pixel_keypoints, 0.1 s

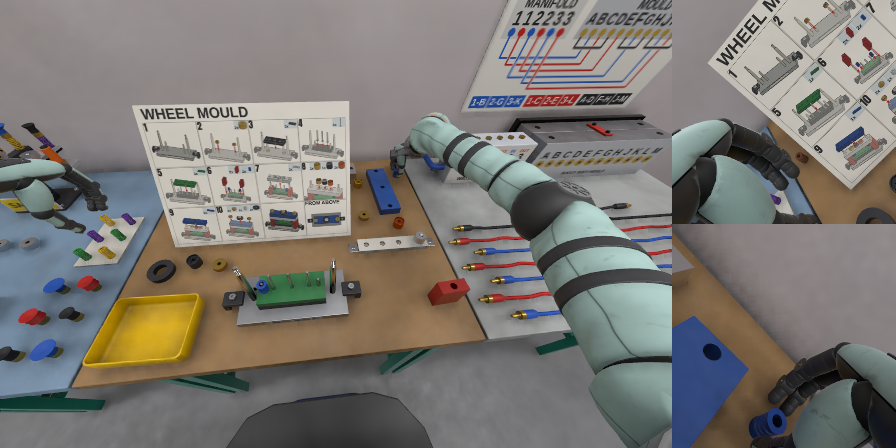R 193 -171 715, -2 64 77, -10 -76 64, 26, tips 12 20 104, 20 59 105, 6 59 105. L -368 -13 330, -2 64 76, 10 76 -64, 30, tips 13 -18 105, 20 -60 105, 6 -61 106. Base. Head -6 39. Camera 1305, 2 -64 -76

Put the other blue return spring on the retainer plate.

R569366500561425504557413496t500505500i500495500m500495500 L158372501239506496262465505t500500500i500501500m500500500 B500500500 E501500
